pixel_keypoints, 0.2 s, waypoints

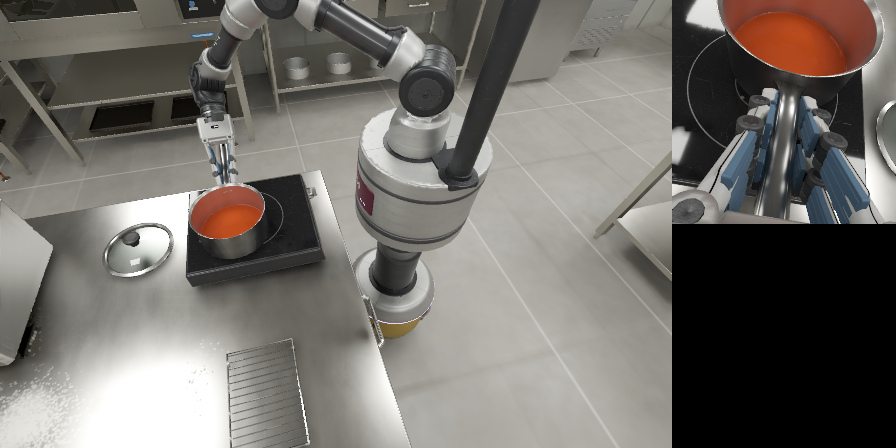R -289 -121 895, 19 98 5, -97 19 -15, 20. Camera 1604, 0 -63 -77

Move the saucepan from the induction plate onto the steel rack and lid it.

R381362499394428497387430500
